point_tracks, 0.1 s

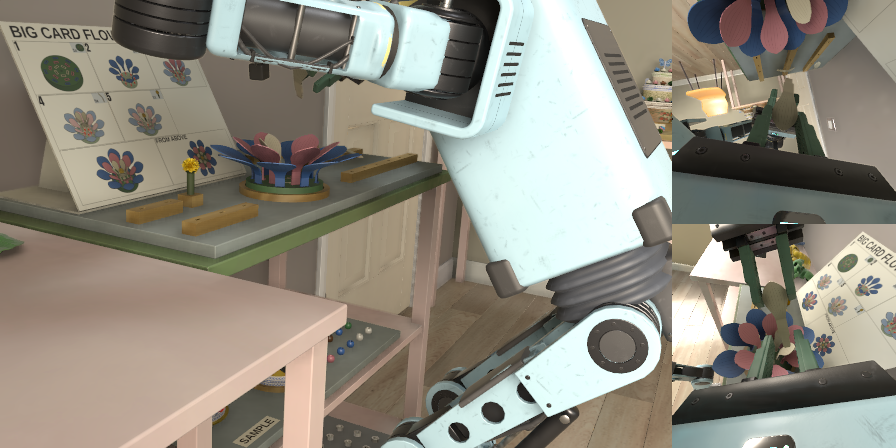R -44 -254 1278, -61 58 -54, -78 -55 30, 28. L -56 -270 1215, 19 24 95, -78 -55 29, 33. Base. Camera 1085, 5 -97 -25
0: (350.9, 48.3, 1.343)
1: (320.6, 85.4, 1.271)
2: (299.6, 72.1, 1.285)
10: (283.2, 25.8, 1.101)
11: (289.6, 53.9, 1.223)
12: (313.7, 69.1, 1.207)
base: (0.000, 0.000, 0.000)

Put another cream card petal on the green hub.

0: (353.9, 46.2, 1.348)
1: (323.8, 83.0, 1.276)
2: (302.9, 69.7, 1.291)
10: (283.1, 25.9, 1.101)
11: (290.1, 54.3, 1.222)
12: (313.0, 68.8, 1.208)
